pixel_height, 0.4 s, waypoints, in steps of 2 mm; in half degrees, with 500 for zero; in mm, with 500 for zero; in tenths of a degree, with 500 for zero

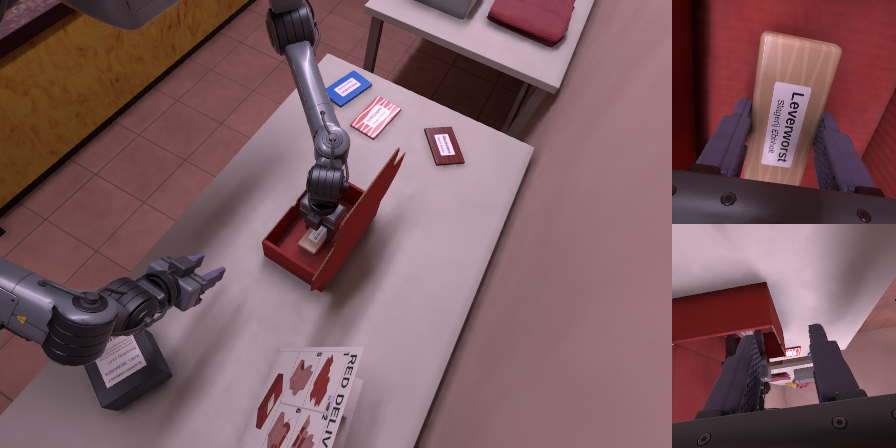R -188 773 317, 36 71 61, -86 -1 51, 42. L 40 901 482, 0 100 1, 84 0 -54, 52. Base. Camera 1732, 8 87 48, 100 -9 0

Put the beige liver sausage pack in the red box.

R207267479500500500501 L319231409499500500497 B500500500
